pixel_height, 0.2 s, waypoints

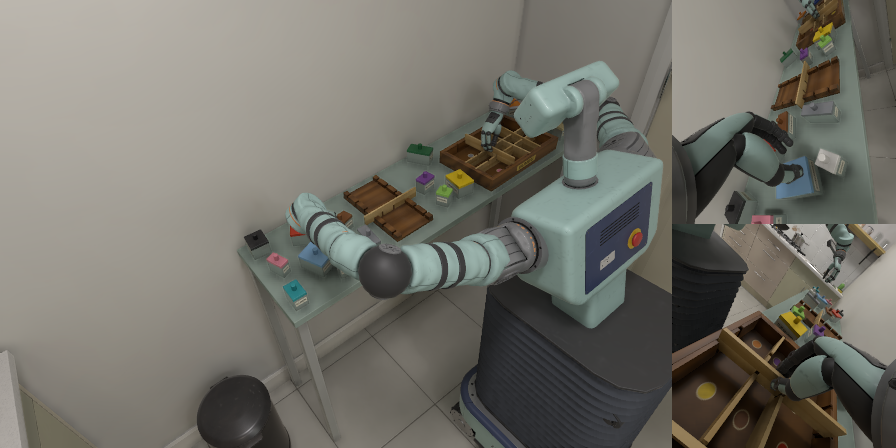R 402 914 1282, 6 99 -12, -79 -3 -61, 0, tips 13 34 104, 18 46 105, 6 45 105. L -119 834 843, 0 100 0, -19 0 -98, 26, tips 12 -20 105, 20 -59 105, 5 -58 106. Base. Camera 978, -9 68 73, 99 13 0

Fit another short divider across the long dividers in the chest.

R490148058498500501500t504531482i498483491m497484491 L330237144500500500499t500500500i500499500m500500500 B500500500
